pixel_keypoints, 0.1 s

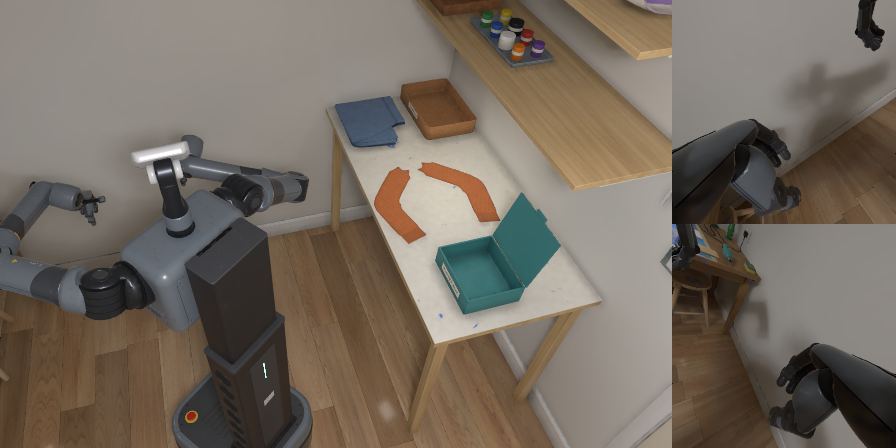R -556 -159 1932, -1 67 74, -74 -50 44, 28, tips 17 24 123, 26 69 124, 6 69 125, -15 69 121. L -807 -28 1808, -1 67 74, 31 71 -63, 38, tips 17 -19 124, 26 -74 125, 6 -74 124, -15 -74 121. Base. Camera 1482, 2 -67 -74

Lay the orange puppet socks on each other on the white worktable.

R336393500346436502340428499t500500500i500500500m500500500r500500500 L246447500258496499257475502t500500500i500499500m500500500r500500500 B525499453
